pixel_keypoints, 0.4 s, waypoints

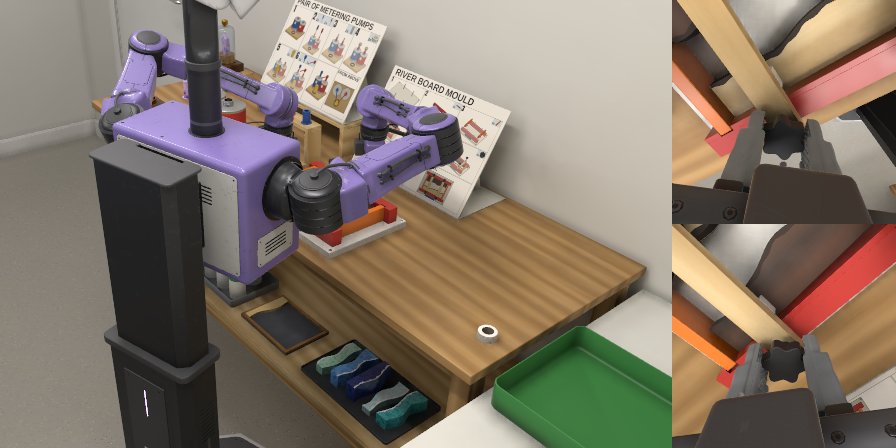R 87 -107 1873, -4 86 51, -11 -51 85, 34. L -144 -110 1861, -4 86 51, -3 51 -86, 34. Base. Camera 958, 4 -86 -51

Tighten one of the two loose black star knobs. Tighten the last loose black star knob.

R536370500530436510537434490 L442368500438435510446433489 B500500500
